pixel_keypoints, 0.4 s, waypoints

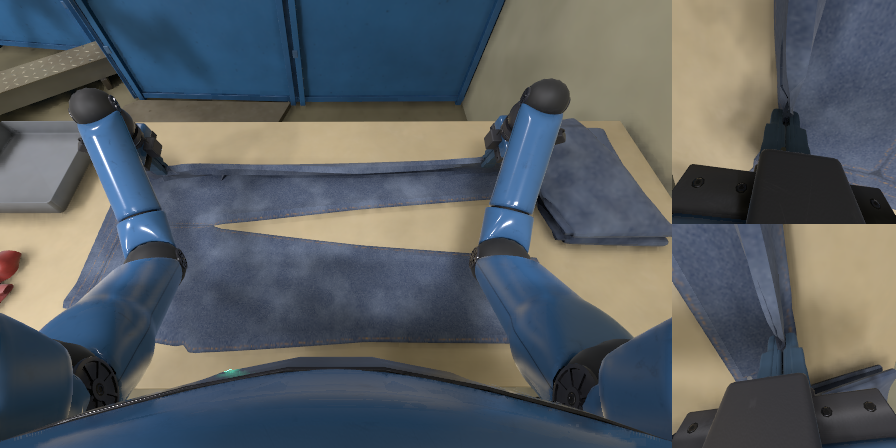R 389 -161 788, 0 31 95, 0 -95 31, 6. L -447 -142 785, 0 32 95, 1 95 -32, 5. Base. Head 0 60. Camera 1461, 0 -50 -87

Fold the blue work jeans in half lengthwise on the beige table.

R688381437659424452657404450 L283393445317428461318418456 B500500500 E499500
